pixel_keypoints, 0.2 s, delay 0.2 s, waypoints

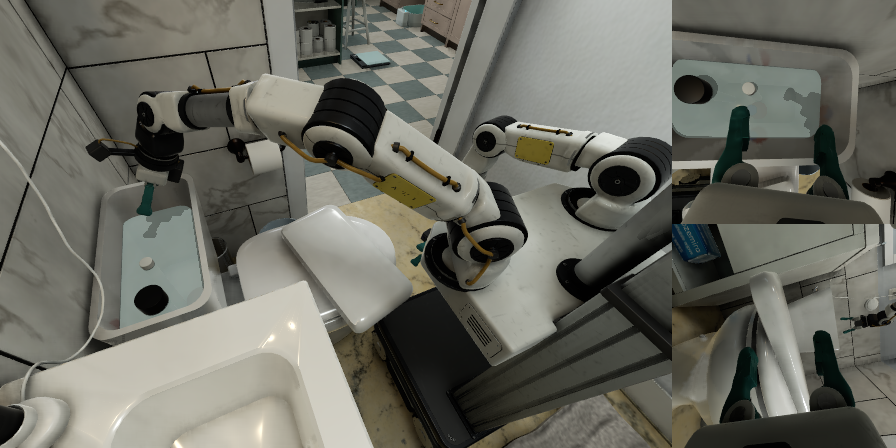R 247 92 903, -80 44 -41, 3 -65 -76, 62. L -375 -60 606, -51 63 59, -20 -75 63, 72. Camera 783, 3 -64 -77

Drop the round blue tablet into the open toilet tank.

R607517500 L331360412324415427315464419
